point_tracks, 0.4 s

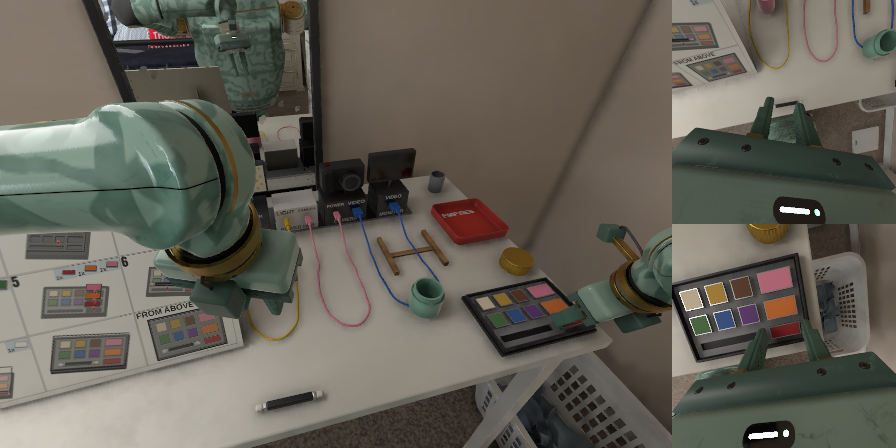R 401 153 534, -2 52 86, 97 -21 15, 47. L -86 86 360, 4 56 82, 99 11 -13, 29. Base. Camera 488, 0 -78 -62
0: (632.6, 290.1, 0.431)
1: (556.9, 319.2, 0.529)
2: (590.9, 309.0, 0.539)
10: (223.2, 245.9, 0.261)
11: (279.3, 302.7, 0.356)
12: (238.1, 296.6, 0.363)
base: (0.000, 0.000, 0.000)

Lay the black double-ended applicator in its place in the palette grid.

0: (655.1, 263.8, 0.401)
1: (570.4, 299.8, 0.499)
2: (606.2, 289.4, 0.509)
10: (223.1, 245.9, 0.261)
11: (279.2, 302.6, 0.357)
12: (238.0, 296.6, 0.363)
